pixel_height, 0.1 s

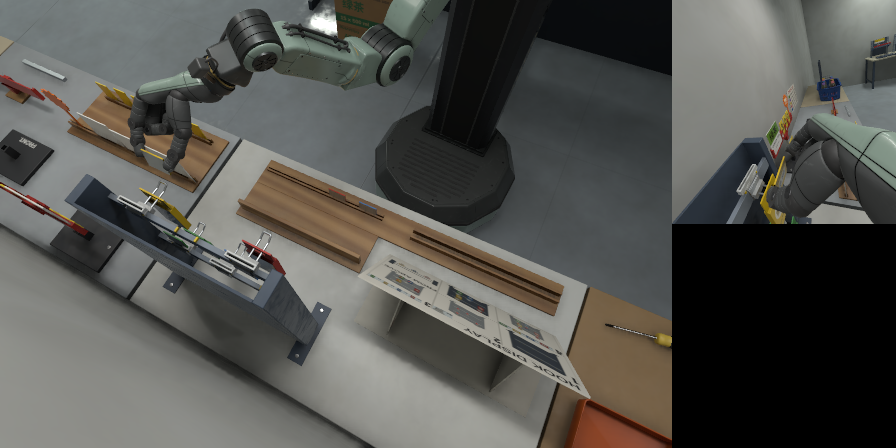R -362 576 393, -38 62 -68, -88 -1 48, 28, tips 20 24 149, 20 87 150, 8 54 75, -13 52 68. Base. Camera 997, -8 91 40, 100 8 0

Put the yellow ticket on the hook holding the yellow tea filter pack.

R141161433500500501485t501513498i502487498m500500500r500500500 B500500500
